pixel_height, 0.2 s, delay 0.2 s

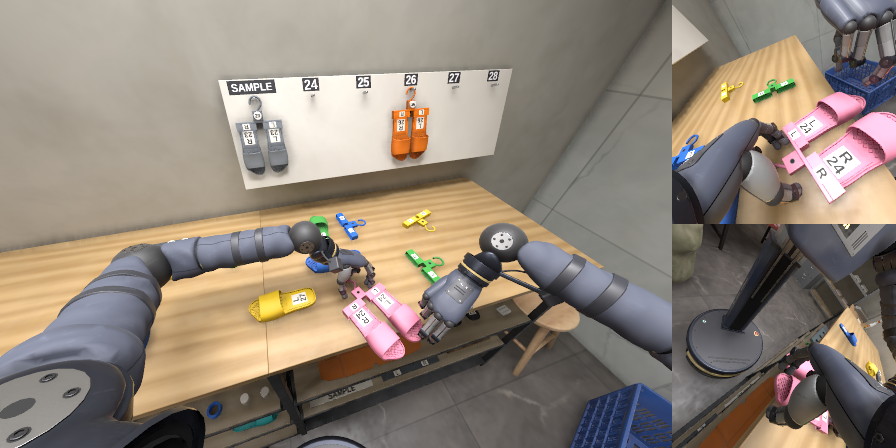R 223 488 235, -7 99 8, -78 0 -62, 55, tips 15 11 125, 24 81 125, 6 82 126, -10 40 66, -21 39 59. L 56 524 354, 14 96 -24, -87 0 -49, 60, tips 15 -9 124, 24 -84 125, 6 -84 125, -10 -40 66, -21 -39 60. Base. Head 19 40. Camera 541, 0 64 77, 100 0 0

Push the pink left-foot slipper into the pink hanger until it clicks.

R434334016500500500501t500499500i500500500m500500500r500500500l500500500 L356287017500500500501t500500500i500500500m500500501r500500499l500500500 B500500500 E501500
